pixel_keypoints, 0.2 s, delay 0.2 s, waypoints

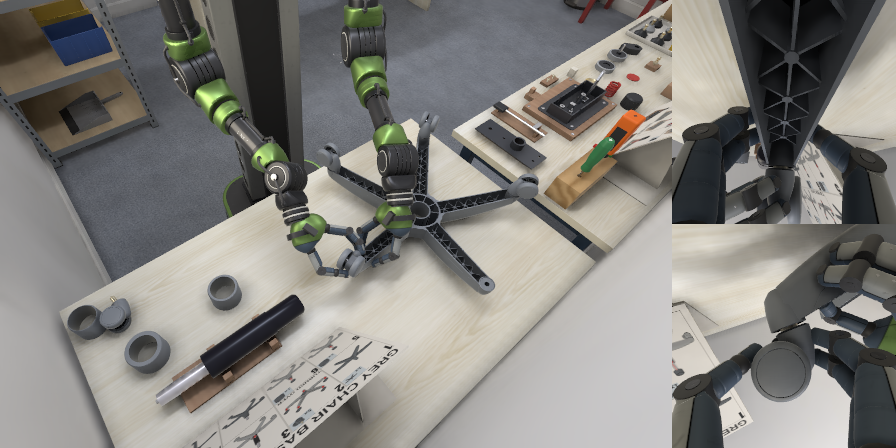R 32 85 847, 81 58 11, 54 -81 23, 43, tips 0 -29 144, 12 32 146, -12 32 146. L 80 75 916, -48 78 40, 69 62 -38, 29, tips 0 24 145, 12 -23 147, -12 -22 146. Base. Camera 855, 4 -56 -83

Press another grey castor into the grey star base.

R470508498507567499518540496t500522493i500479494m500481495 L559487499537552502527538495t500476490i500520493m500517494 B500499500
